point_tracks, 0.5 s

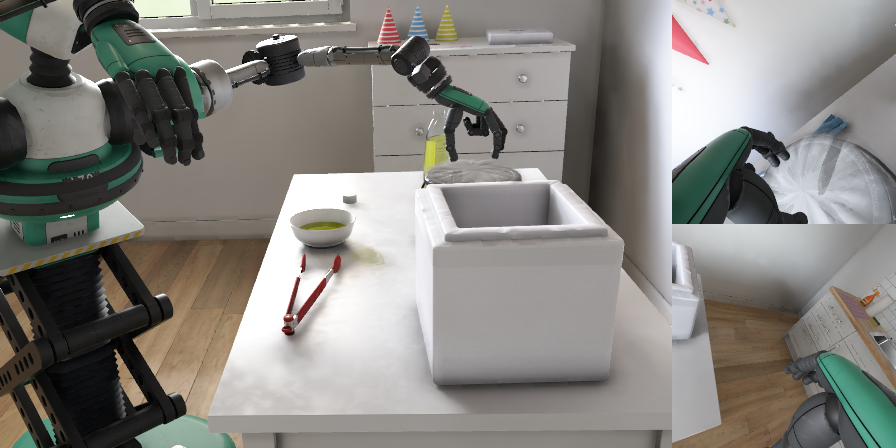R -193 -93 790, 4 94 34, 68 23 -70, 96, tips 15 -12 123, 21 106 124, 4 106 125, -13 107 122, -28 104 102. L 266 -137 1350, 12 95 28, -98 8 16, 62, tips 15 -9 124, 24 -85 125, 6 -86 125, -10 -40 66, -21 -39 60. Camera 524, -4 -94 -34
0: (149.9, 31.1, 0.749)
1: (139.2, 133.8, 0.830)
2: (191.1, 148.8, 0.749)
3: (0.015, -0.012, 0.123)
4: (0.021, 0.106, 0.124)
5: (0.004, 0.106, 0.125)
6: (-0.013, 0.107, 0.122)
7: (-0.028, 0.104, 0.102)
10: (468.8, 89.3, 1.316)
11: (451.7, 153.9, 1.356)
12: (494.8, 149.8, 1.343)
13: (0.015, -0.009, 0.124)
14: (0.024, -0.085, 0.125)
15: (0.006, -0.086, 0.125)
16: (-0.010, -0.040, 0.066)
17: (-0.021, -0.039, 0.060)

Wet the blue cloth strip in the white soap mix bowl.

0: (150.2, 31.3, 0.749)
1: (139.5, 133.9, 0.830)
2: (191.5, 148.9, 0.749)
10: (496.8, 81.9, 1.371)
11: (482.2, 145.5, 1.404)
12: (524.4, 138.8, 1.398)
13: (0.015, -0.007, 0.124)
14: (0.024, -0.086, 0.125)
15: (0.006, -0.087, 0.125)
